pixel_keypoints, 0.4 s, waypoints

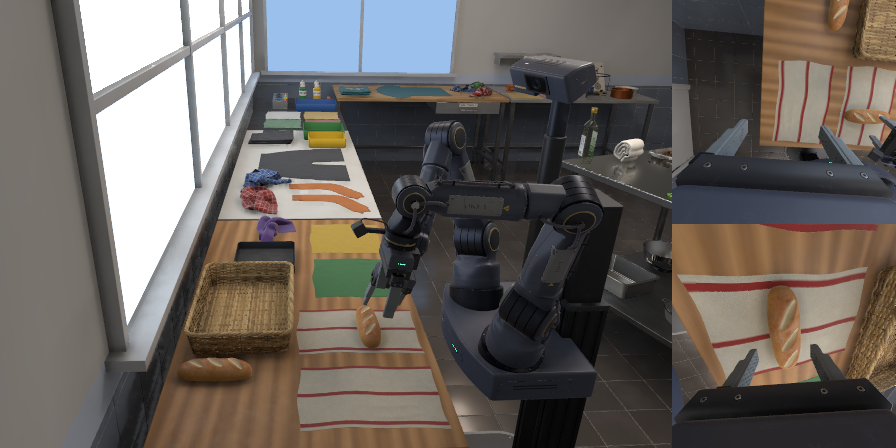R 124 223 1554, -34 79 51, -94 -27 -21, 74. L 100 149 1135, -19 90 39, -5 -41 91, 102. Base. Camera 905, 2 -92 -39

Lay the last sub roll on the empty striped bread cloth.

R557555504559612498530605502 L503549566486598558487642569 B500500500
